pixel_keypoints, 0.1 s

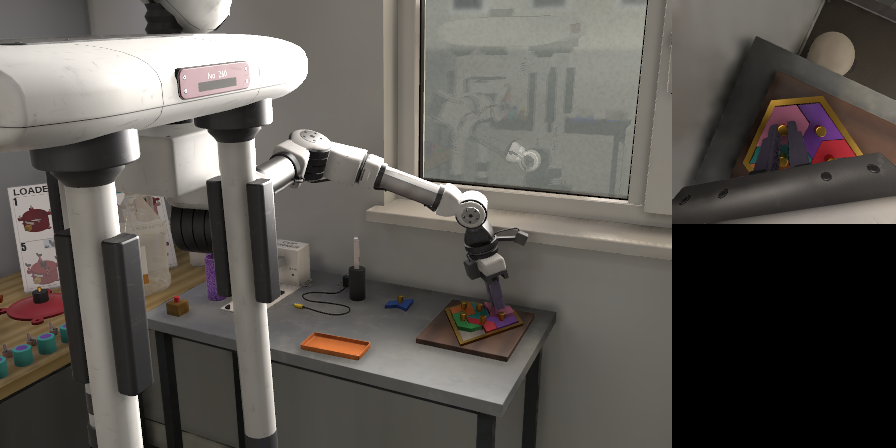R 352 170 1511, 31 90 31, 16 27 -95, 12. Base. Camera 651, -2 -96 -29

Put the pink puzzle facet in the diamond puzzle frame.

R646546501657615498661621505 B500500500
